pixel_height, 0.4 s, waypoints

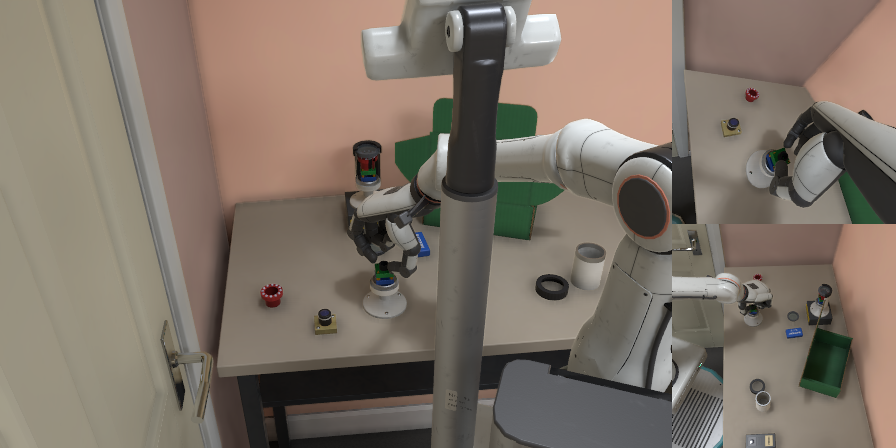R 49 767 992, 0 100 0, -72 0 70, 14, tips 24 42 154, 25 92 156, 9 62 105, -14 57 94, -30 55 84. Base. Camera 854, -3 56 83, 100 5 0

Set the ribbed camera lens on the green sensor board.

R371259112501500501507t499495500i499504500m500500500r500500501l501500500 B500500500
